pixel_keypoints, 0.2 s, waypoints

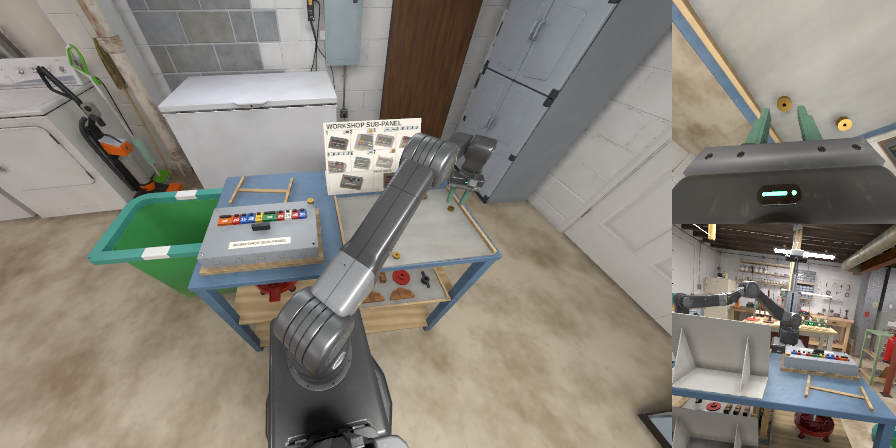R 480 -95 903, 0 68 74, -97 -19 18, 38. Camera 667, 0 -67 -74

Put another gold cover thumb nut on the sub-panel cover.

R629429506624467506609464506
